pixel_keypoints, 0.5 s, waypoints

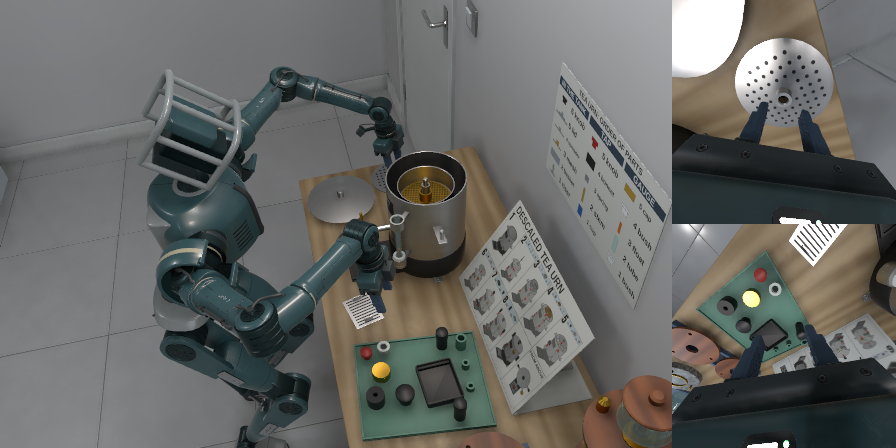R 111 169 1513, 28 70 66, 27 -72 64, 57. L 188 -190 2080, 26 73 63, 52 -66 55, 44. Base. Camera 1432, -11 -69 -71

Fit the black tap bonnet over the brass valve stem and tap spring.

R535697501532759507546719503 L549364500 B500500500
